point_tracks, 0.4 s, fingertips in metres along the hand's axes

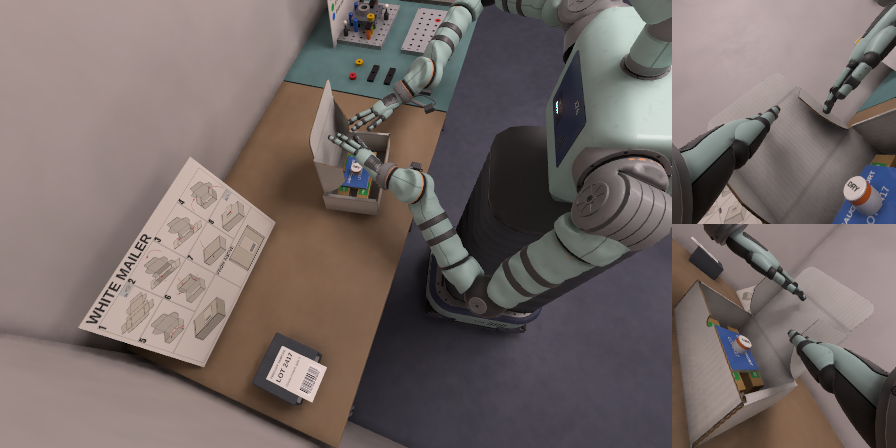R 108 -275 1025, -28 57 77, -88 17 -44, 25, tips 47 87 62, 26 120 82, 2 128 86. L 41 -165 930, -48 -4 88, 64 67 38, 25, tips 47 -87 63, 22 -120 82, 3 -129 86. Base. Camera 896, -12 -44 -89
0: (388.4, 94.0, 0.932)
1: (378.4, 128.6, 1.034)
2: (365.7, 129.4, 1.015)
3 thumb: (0.047, 0.087, 0.062)
4 index: (0.026, 0.120, 0.082)
5 middle: (0.002, 0.128, 0.086)
10: (376.9, 155.0, 0.824)
11: (355.8, 167.0, 0.938)
12: (345.2, 154.6, 0.921)
13 thumb: (0.047, -0.087, 0.063)
14 index: (0.022, -0.120, 0.082)
15 middle: (0.003, -0.129, 0.086)
base: (0.000, 0.000, 0.000)

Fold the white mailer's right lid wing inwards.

0: (378.0, 99.9, 0.927)
1: (368.9, 133.9, 1.030)
2: (355.8, 134.9, 1.010)
4 index: (0.023, 0.120, 0.082)
5 middle: (0.004, 0.129, 0.085)
10: (376.9, 155.5, 0.825)
11: (355.7, 167.1, 0.939)
12: (345.2, 154.8, 0.922)
